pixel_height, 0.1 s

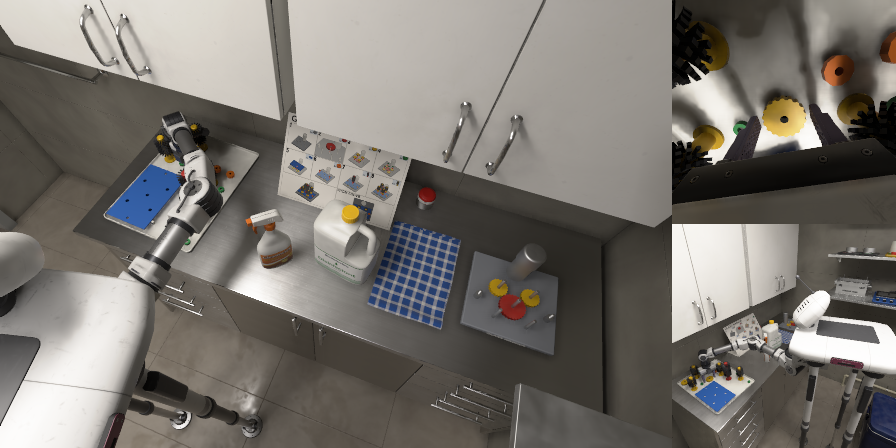R -493 1107 926, -1 100 1, 84 2 -55, 68. Base. Camera 1124, 2 85 53, 100 -3 0

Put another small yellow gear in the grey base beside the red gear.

R194167017500500500476 B500500500
